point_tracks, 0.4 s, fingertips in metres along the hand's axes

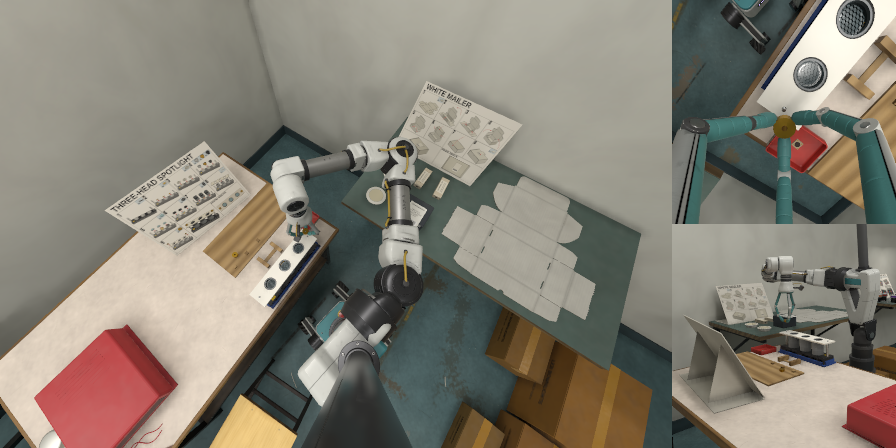R -116 28 857, 0 36 93, -88 -45 17, 19, tips 0 -15 199, 14 8 199, -15 9 199. Base. Camera 987, 0 -36 -93
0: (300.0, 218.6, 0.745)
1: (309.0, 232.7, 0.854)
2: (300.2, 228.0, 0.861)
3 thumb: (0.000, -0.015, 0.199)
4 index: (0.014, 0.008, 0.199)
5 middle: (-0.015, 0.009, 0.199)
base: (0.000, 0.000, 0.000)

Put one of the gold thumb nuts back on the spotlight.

0: (300.8, 221.0, 0.765)
1: (307.9, 233.6, 0.875)
2: (302.6, 230.8, 0.879)
3 thumb: (0.000, -0.007, 0.196)
4 index: (0.003, 0.001, 0.195)
5 middle: (-0.003, 0.002, 0.194)
